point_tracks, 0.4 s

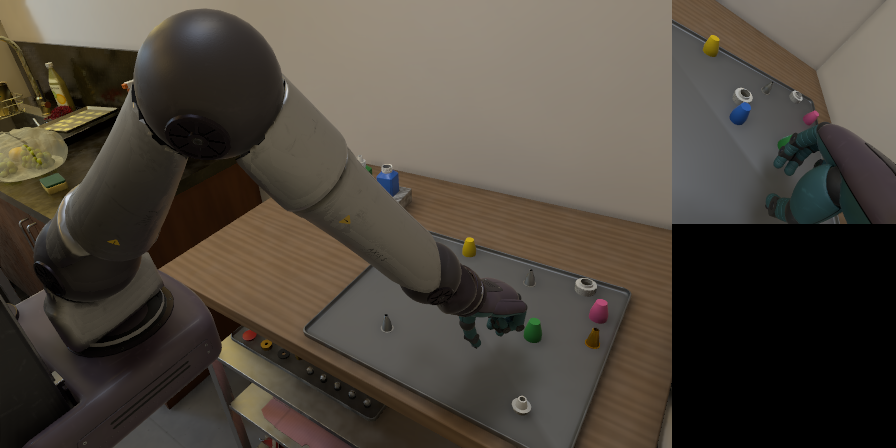R 235 170 739, 18 81 56, 82 -44 36, 28, tips 15 25 125, 24 68 125, 6 68 125, -10 41 66, -21 39 59. Base. Camera 627, -11 -84 -53
0: (484.6, 274.4, 0.672)
1: (474.0, 339.8, 0.731)
2: (495.7, 323.8, 0.748)
3: (0.015, 0.025, 0.125)
4: (0.024, 0.068, 0.125)
5: (0.006, 0.068, 0.125)
6: (-0.010, 0.041, 0.066)
7: (-0.021, 0.039, 0.059)
base: (0.000, 0.000, 0.000)

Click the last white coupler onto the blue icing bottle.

0: (526.9, 330.1, 0.596)
1: (509.9, 397.3, 0.656)
2: (534.9, 379.4, 0.671)
3: (0.015, 0.025, 0.124)
7: (-0.022, 0.039, 0.059)
